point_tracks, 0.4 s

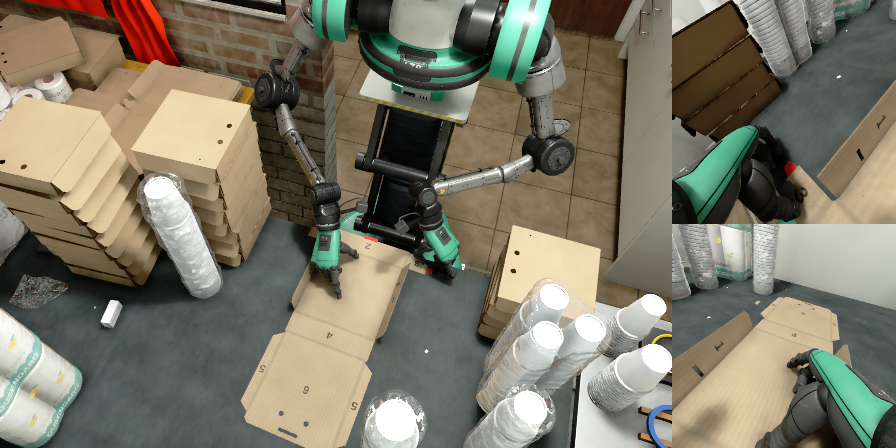R 27 132 1331, 41 63 66, -36 77 -52, 76, tips 17 -16 121, 15 106 123, 7 44 74, -10 40 66, -22 39 59. L 243 118 1348, -15 62 77, -75 -58 33, 24, tips 16 -20 106, 16 -74 107, 6 -43 74, -10 -40 66, -22 -39 60. Base. Camera 1192, -2 -55 -83
0: (325.6, 246.3, 1.253)
1: (352.1, 259.5, 1.356)
2: (338.8, 290.8, 1.306)
3: (0.017, -0.016, 0.121)
4: (0.015, 0.106, 0.123)
5: (0.007, 0.044, 0.074)
6: (-0.010, 0.040, 0.066)
7: (-0.022, 0.039, 0.059)
10: (444.4, 241.0, 1.256)
11: (423.0, 263.8, 1.355)
12: (436.7, 274.2, 1.341)
13: (0.016, -0.020, 0.106)
14: (0.016, -0.074, 0.107)
15: (0.006, -0.043, 0.074)
16: (-0.010, -0.040, 0.066)
17: (-0.022, -0.039, 0.060)
base: (0.000, 0.000, 0.000)

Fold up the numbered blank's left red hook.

0: (326.6, 249.7, 1.269)
1: (351.4, 264.5, 1.370)
2: (340.2, 290.7, 1.328)
3: (0.012, -0.005, 0.123)
4: (0.014, 0.091, 0.127)
6: (-0.010, 0.040, 0.065)
7: (-0.021, 0.039, 0.059)
10: (443.8, 244.0, 1.263)
11: (422.6, 266.3, 1.362)
12: (436.4, 276.8, 1.348)
13: (0.016, -0.020, 0.107)
15: (0.006, -0.043, 0.075)
16: (-0.010, -0.040, 0.065)
17: (-0.021, -0.039, 0.060)
